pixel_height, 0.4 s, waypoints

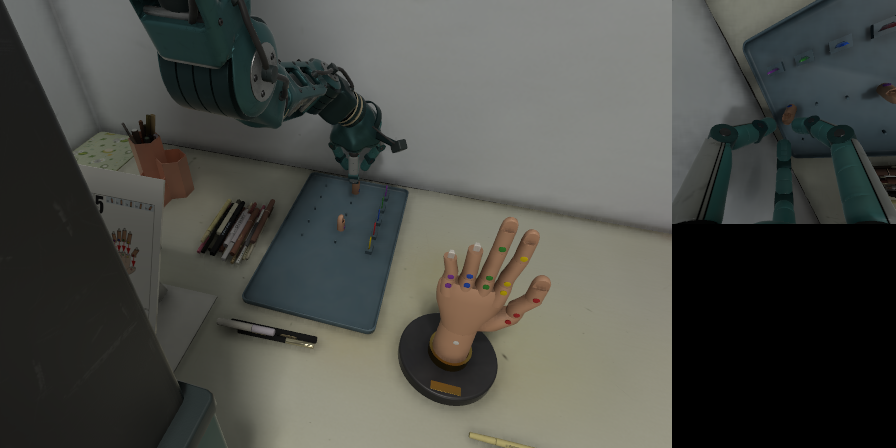R 55 486 707, 7 96 27, -91 17 -38, 22, tips 0 -20 152, 17 10 153, -17 10 153. Base. Camera 553, 2 67 74, 100 -3 0

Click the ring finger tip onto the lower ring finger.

R355183027499500498502t500500500i501501500m500500500 B500500500
